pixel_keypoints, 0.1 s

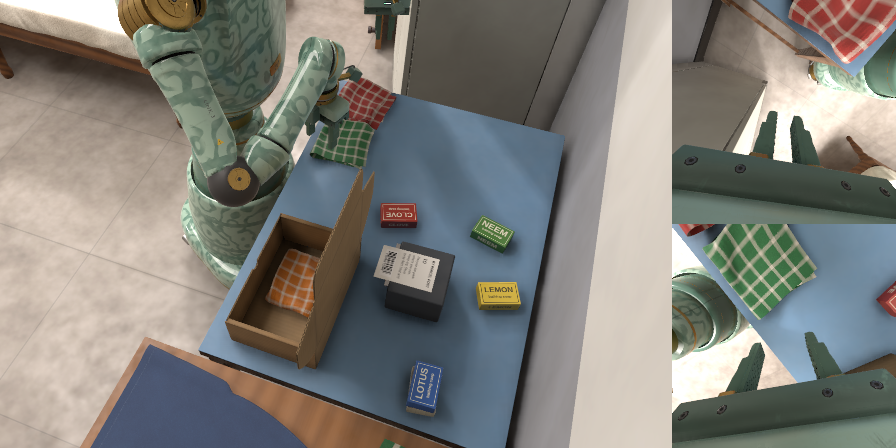R -32 -193 1277, -2 57 82, 77 53 -35, 52. L 124 -492 1508, -1 57 82, -100 -1 -1, 18. Base. Camera 1063, 0 -56 -83

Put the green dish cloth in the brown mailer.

R485297522472348519499368523 L550155500 B500500500
